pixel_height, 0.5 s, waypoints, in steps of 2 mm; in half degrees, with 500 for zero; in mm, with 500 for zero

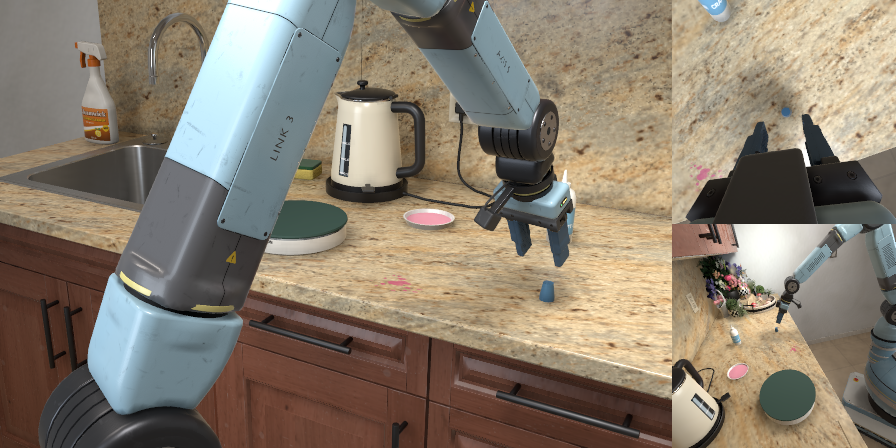R 304 426 1065, 30 90 33, 74 0 -67, 50. Camera 1425, 0 34 94, 100 0 0

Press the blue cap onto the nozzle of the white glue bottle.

R545262486501500499500
